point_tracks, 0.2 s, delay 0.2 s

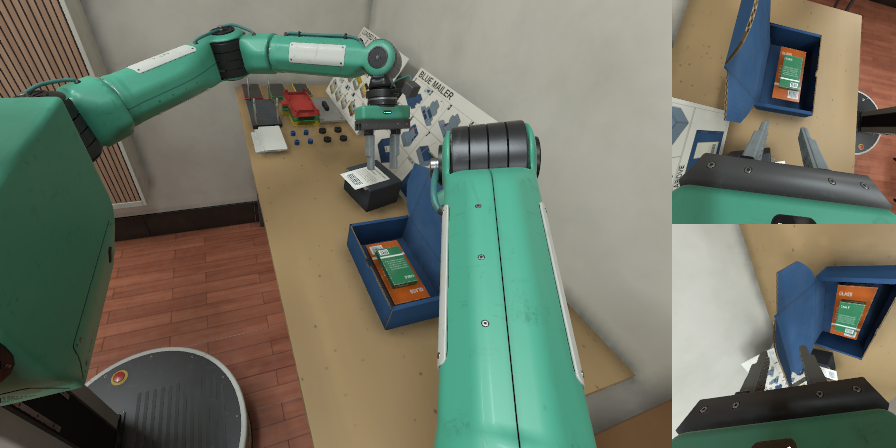R 216 -25 501, 35 16 92, -81 55 21, 44. L 103 -134 722, 4 97 25, -95 11 -30, 44. Base. Camera 573, 8 -73 -68
0: (479.0, 185.9, 0.390)
1: (493.4, 194.8, 0.494)
2: (456.1, 218.2, 0.508)
10: (381.3, 105.7, 0.691)
11: (368.1, 163.6, 0.712)
12: (394.2, 161.9, 0.731)
base: (0.000, 0.000, 0.000)

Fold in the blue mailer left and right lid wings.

0: (555.1, 199.4, 0.342)
1: (527.1, 222.9, 0.457)
2: (484.3, 237.1, 0.456)
10: (404.0, 89.4, 0.717)
11: (393.4, 145.2, 0.723)
12: (418.3, 144.3, 0.743)
